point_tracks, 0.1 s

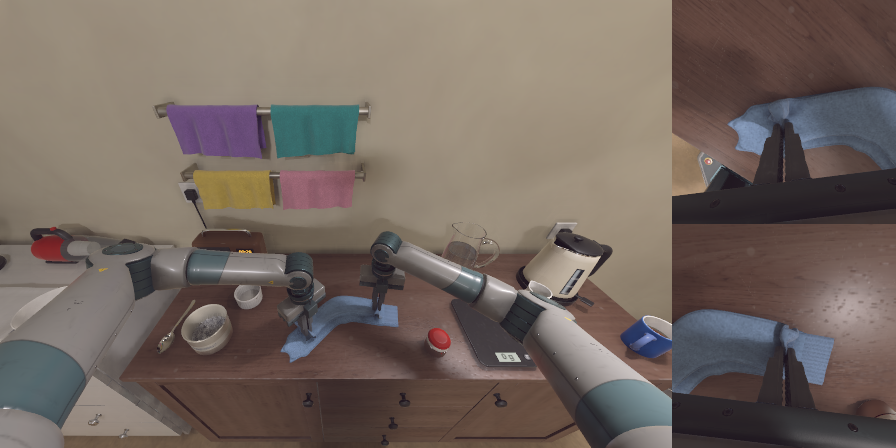R 137 275 755, 0 82 57, 99 8 -11, 5. L -91 323 687, 0 82 58, 70 -41 58, 4. Base. Head 0 35. Camera 802, 0 -82 -58
0: (379.8, 280.8, 0.686)
1: (372.1, 304.2, 0.757)
2: (379.5, 305.1, 0.754)
10: (302.1, 304.7, 0.618)
11: (308.4, 325.7, 0.694)
12: (302.3, 331.0, 0.680)
base: (0.000, 0.000, 0.000)
head: (0.000, 0.610)

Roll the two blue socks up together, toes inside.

0: (380.1, 285.6, 0.683)
1: (372.2, 308.7, 0.753)
2: (379.8, 309.6, 0.750)
10: (301.9, 309.8, 0.615)
11: (308.4, 330.2, 0.691)
12: (302.0, 336.0, 0.677)
head: (-0.002, 0.610)
